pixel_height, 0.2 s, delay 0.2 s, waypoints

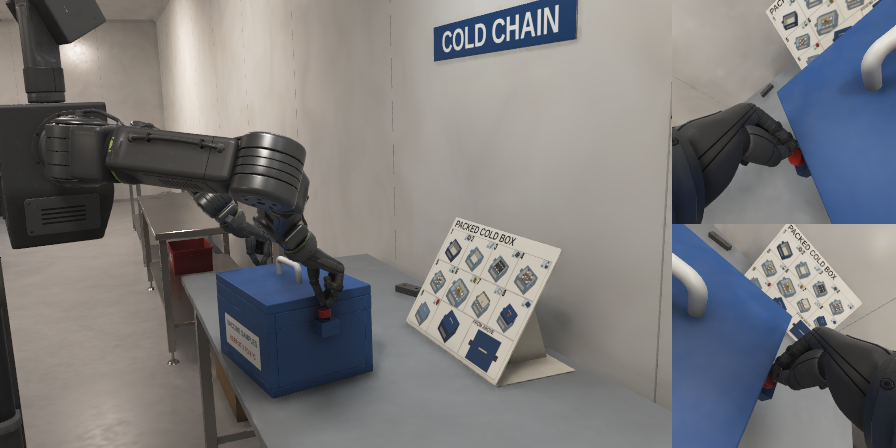R -36 375 1203, -1 100 3, 90 0 43, 0, tips 13 35 105, 20 42 105, 6 42 105, -8 35 51, -18 33 47. L -200 375 1495, 3 100 -1, -83 2 -55, 0, tips 13 -39 102, 21 -42 105, 5 -39 104, -8 -34 50, -18 -33 45. Base. Camera 563, -1 18 98, 100 4 0

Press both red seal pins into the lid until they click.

R323302180499499500500t500504499i499498499m500498499r500500500l500500500 L258268180499500501500t500501500i498503499m501500500r500500501l501500501 B500499500
